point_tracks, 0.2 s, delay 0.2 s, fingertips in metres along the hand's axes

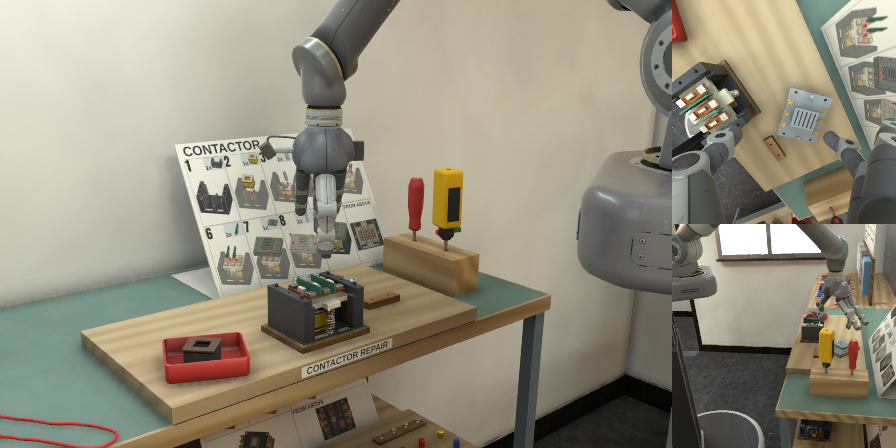R -22 13 1228, -2 97 25, -9 -25 96, 110, tips 0 -69 176, 30 122 159, 0 65 178, -30 123 158. Base. Camera 1321, 1 -97 -25
0: (322.5, 159.2, 1.198)
1: (324.7, 241.9, 1.165)
2: (318.6, 221.3, 1.291)
3 thumb: (0.000, -0.069, 0.176)
4 index: (0.030, 0.122, 0.159)
5 middle: (0.000, 0.065, 0.178)
6 ring: (-0.030, 0.123, 0.158)
base: (0.000, 0.000, 0.000)

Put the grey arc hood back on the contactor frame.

0: (324.5, 177.7, 1.248)
1: (319.6, 257.6, 1.216)
2: (327.4, 235.7, 1.342)
3 thumb: (0.000, -0.068, 0.176)
4 index: (0.030, 0.125, 0.156)
6 ring: (-0.030, 0.125, 0.156)
